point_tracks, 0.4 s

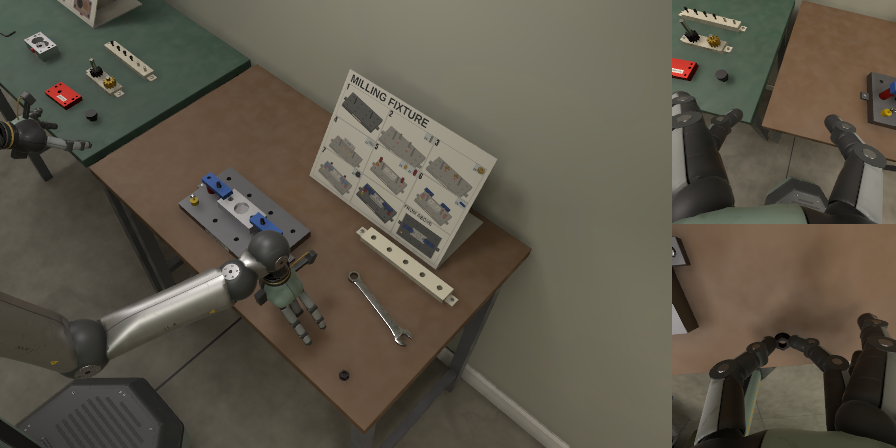R -107 180 1251, 7 56 83, 71 55 -43, 13, tips 0 -18 145, 23 86 141, 0 13 146, -23 90 139. L -639 -211 1375, 43 -14 89, 84 43 -33, 97, tips 0 58 145, 23 -99 133, 0 -56 147, -23 -102 129. Base. Camera 1158, 0 -59 -81
0: (277.3, 279.6, 1.151)
1: (280.6, 301.6, 1.258)
2: (290.9, 310.9, 1.243)
3: (0.000, -0.018, 0.145)
4: (0.023, 0.086, 0.141)
5: (0.000, 0.013, 0.146)
6: (-0.023, 0.090, 0.139)
10: (20.3, 134.3, 1.268)
11: (83.3, 143.7, 1.356)
12: (49.7, 125.0, 1.395)
13: (0.000, 0.058, 0.145)
14: (0.023, -0.099, 0.133)
15: (0.000, -0.056, 0.147)
16: (-0.023, -0.102, 0.129)
base: (0.000, 0.000, 0.000)

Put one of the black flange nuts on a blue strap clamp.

0: (249.3, 246.8, 1.162)
1: (263.4, 265.7, 1.272)
2: (269.8, 270.8, 1.264)
3: (0.000, -0.012, 0.143)
4: (0.023, 0.085, 0.141)
5: (0.000, 0.005, 0.143)
6: (-0.023, 0.093, 0.138)
10: (20.2, 134.3, 1.268)
11: (83.2, 143.7, 1.356)
12: (49.7, 125.0, 1.395)
14: (0.023, -0.103, 0.129)
16: (-0.023, -0.102, 0.130)
